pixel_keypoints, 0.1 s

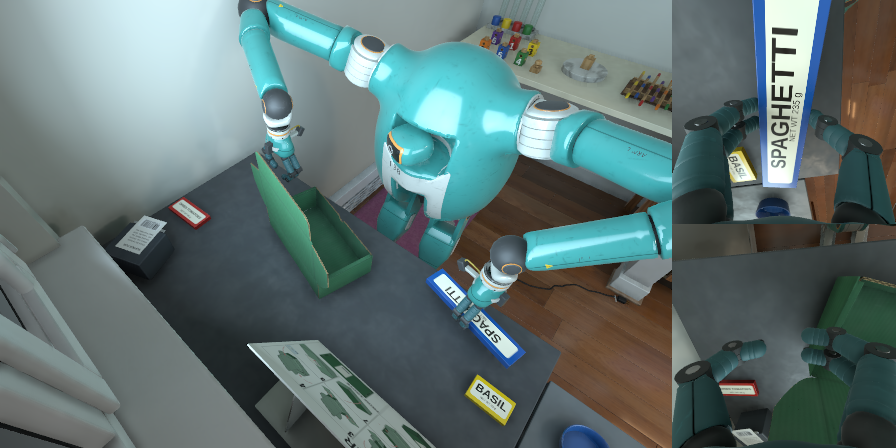R -161 -152 1056, -8 58 81, 73 59 -34, 34, tips 0 -27 129, 12 25 131, -12 25 130. L 320 207 844, -1 64 77, 83 -42 36, 50, tips 0 34 145, 12 -33 147, -12 -33 146. Base. Camera 838, 1 -64 -77

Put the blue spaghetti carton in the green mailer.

R443375500437413501452430498t500500500i500500500m500500500 L648585500640616497623634503t500486497i500510498m500510498
